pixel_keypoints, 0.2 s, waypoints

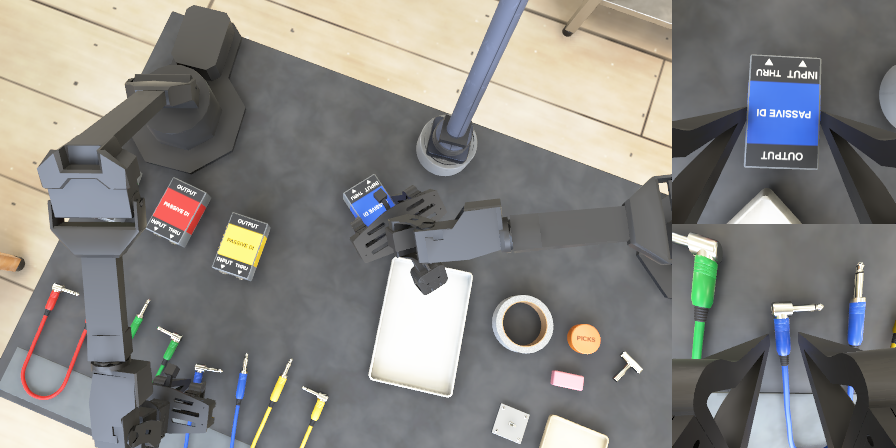R -233 269 880, 22 1 97, 97 11 -22, 26. L 72 -21 901, -24 -22 94, 85 -52 10, 66. Camera 930, 0 -18 -98

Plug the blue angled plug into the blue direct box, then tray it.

R318778500347738500369745501 L567504500563461500520500500
